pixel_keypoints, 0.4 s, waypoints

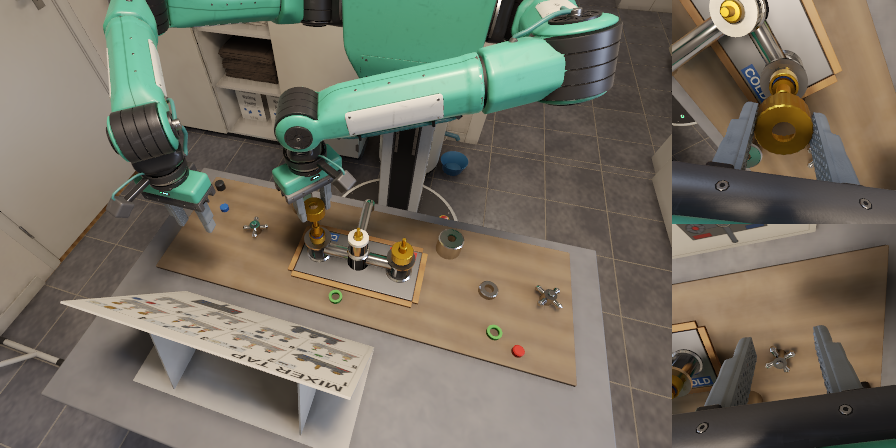R -259 -5 691, 4 59 81, -95 -22 21, 48. L -42 -30 715, 5 59 81, -83 47 -29, 42. Base. Camera 730, -4 -59 -80

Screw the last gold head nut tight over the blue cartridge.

R334428500 L469412508465488509488469505 B500500500
